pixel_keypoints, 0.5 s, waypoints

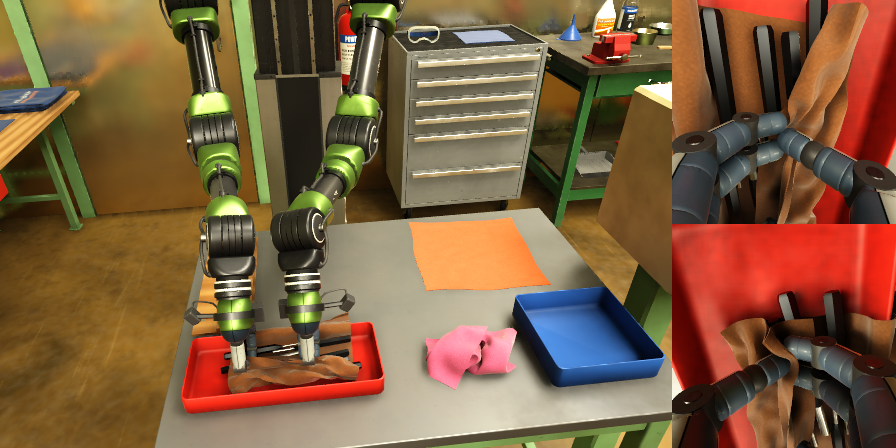R -161 247 882, 4 85 53, -7 -53 85, 0, tips 0 -4 139, 12 8 143, -12 7 143. L -48 237 890, 4 85 53, 7 53 -85, 0, tips 0 4 139, 12 -7 143, -12 -7 143. Base. Camera 1560, -4 -84 -54

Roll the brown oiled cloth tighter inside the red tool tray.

R399630500409713499409700499t500511496i500489496m500489496 L468620499473703498472690498t500490496i500511496m500510497 B500500500
